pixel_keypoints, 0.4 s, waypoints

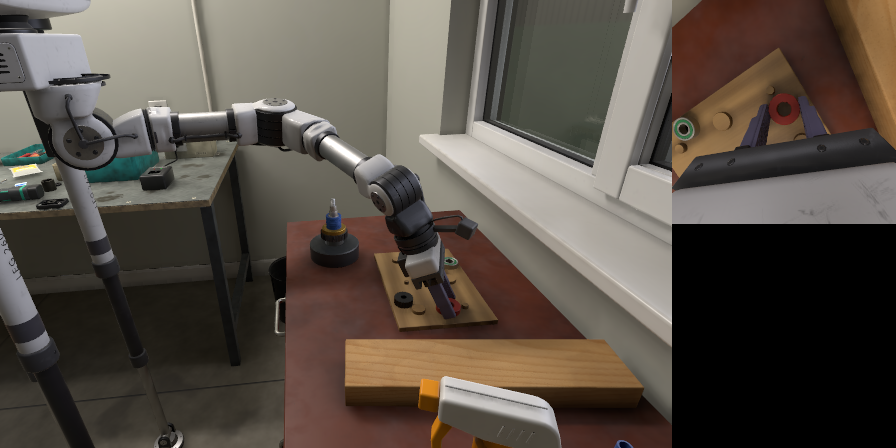R 195 137 684, 45 85 28, -26 42 -87, 40. Base. Camera 450, -3 -90 -43

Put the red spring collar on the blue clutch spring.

R583515489610598465611607515
